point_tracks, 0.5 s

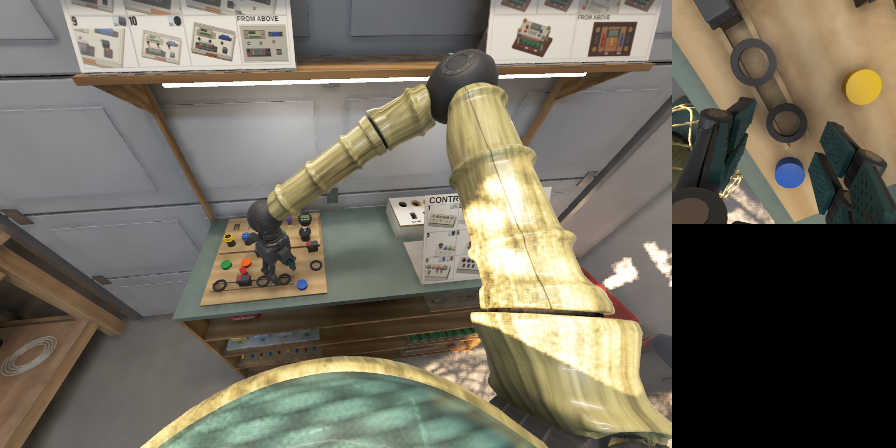R -177 149 717, 0 73 69, 61 -54 58, 59. Base. Head -10 44. Camera 1517, 0 -72 -69
0: (272.8, 244.8, 0.635)
1: (270.1, 277.9, 0.694)
2: (288.8, 261.5, 0.740)
base: (0.000, 0.000, 0.000)
head: (-0.174, 0.767)

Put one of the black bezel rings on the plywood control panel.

0: (274.1, 246.5, 0.644)
1: (272.0, 279.5, 0.703)
2: (289.3, 262.4, 0.751)
